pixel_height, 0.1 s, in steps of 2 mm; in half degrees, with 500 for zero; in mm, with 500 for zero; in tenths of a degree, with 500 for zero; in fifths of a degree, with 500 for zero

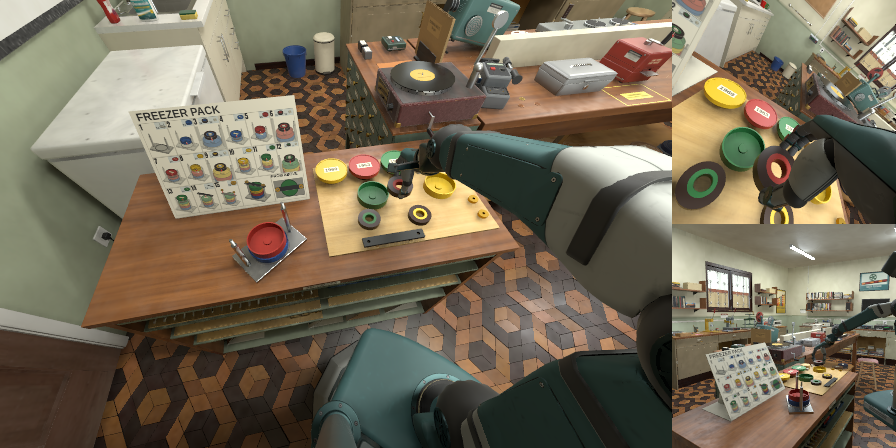R 173 464 445, -7 100 1, 6 0 100, 61, tips 15 9 125, 21 85 126, 3 85 125. Base. Head 30 56. Camera 1421, 0 83 56, 100 0 0

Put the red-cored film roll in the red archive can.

R381183485500489501485t500510500i500494500m500495499 B500500500
